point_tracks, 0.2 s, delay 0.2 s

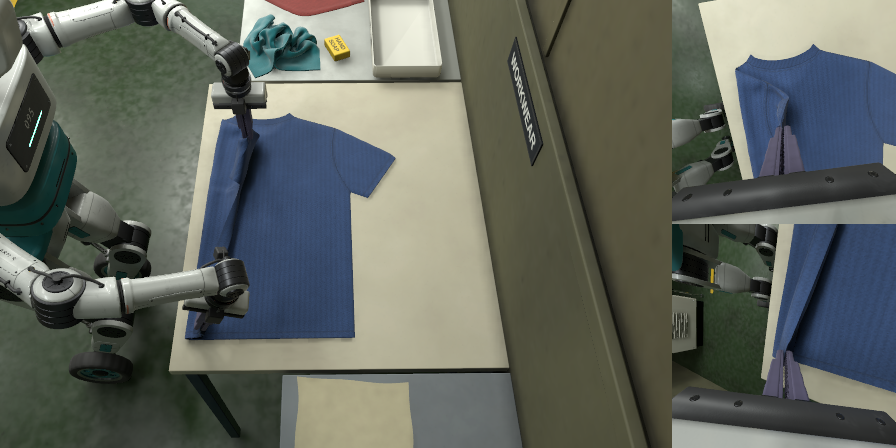R -308 228 1334, -40 48 78, 91 20 35, 4. L -234 -240 1545, 1 52 86, 100 -1 0, 3. Base. Camera 1310, 0 -52 -85
0: (213.0, 303.1, 1.240)
1: (195.0, 321.8, 1.329)
2: (205.5, 323.3, 1.338)
10: (240.0, 100.7, 1.442)
11: (251.0, 132.2, 1.545)
12: (242.3, 132.3, 1.545)
base: (0.000, 0.000, 0.000)

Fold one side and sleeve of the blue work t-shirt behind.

0: (207.2, 301.6, 1.233)
1: (192.0, 321.0, 1.324)
2: (200.8, 322.2, 1.331)
10: (223.2, 92.6, 1.419)
11: (234.5, 125.2, 1.521)
12: (226.8, 125.2, 1.521)
